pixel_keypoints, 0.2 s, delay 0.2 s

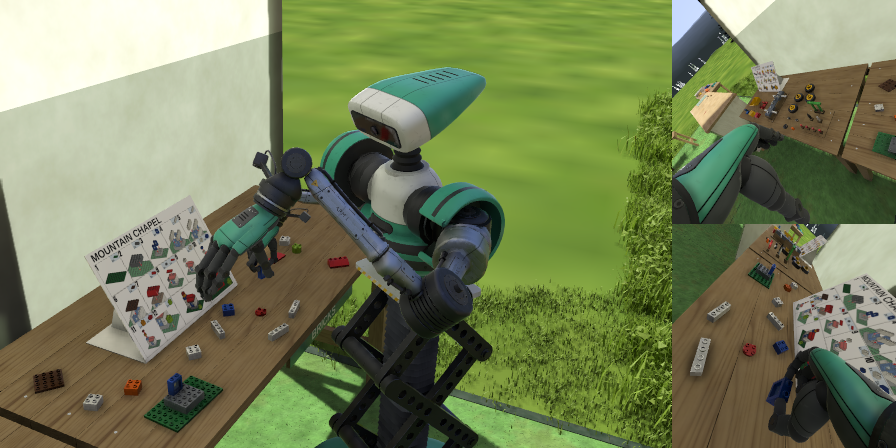R -212 132 1891, -3 90 43, -68 30 -67, 16, tips 18 25 107, 18 67 108, 6 45 62, -10 42 56, -22 42 51. L -166 93 1091, -3 90 43, 86 -19 47, 96, tips 15 12 123, 21 -106 124, 4 -106 125, -13 -107 122, -28 -104 102. Base. Camera 1798, 3 -90 -43

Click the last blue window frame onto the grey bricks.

R416543437419598437415603440t501515494i502485493m500500500r500499500l500500500 L398485500432570500367595500 B500500500
